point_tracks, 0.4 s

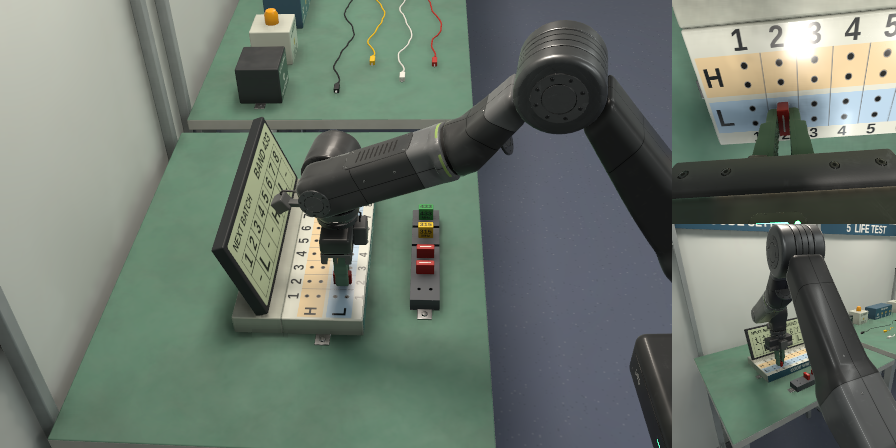R 11 82 1299, 7 77 64, 9 -64 76, 11. Base. Camera 947, -7 -77 -64
0: (336.6, 216.7, 1.222)
1: (340.7, 280.0, 1.287)
2: (342.3, 267.0, 1.310)
base: (0.000, 0.000, 0.000)

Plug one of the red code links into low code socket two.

0: (337.2, 215.4, 1.221)
1: (340.8, 282.0, 1.280)
2: (343.2, 262.6, 1.315)
